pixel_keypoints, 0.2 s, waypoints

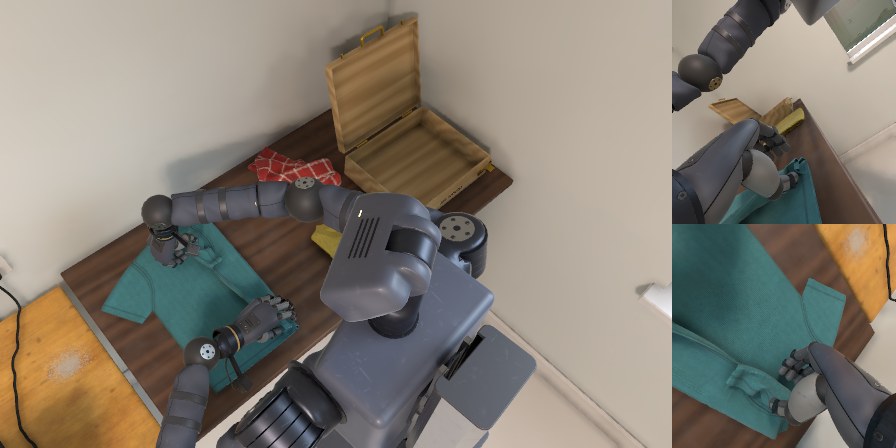R -363 60 1422, 31 -2 95, -62 75 22, 36, tips 15 21 124, 21 72 125, 4 71 125, -12 71 122, -27 72 110. L -119 227 1327, 39 17 91, -64 76 13, 32, tips 15 -23 124, 21 -70 125, 5 -70 125, -13 -70 122, -28 -70 109. Base. Camera 1266, 4 -57 -82

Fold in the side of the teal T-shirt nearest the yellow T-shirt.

R321540499357524499345546498t500501500i500499500m500500500r500501500l500502499 L421646498440658498453637499t500499500i500501500m500501500r500500500l500500500 B500500500
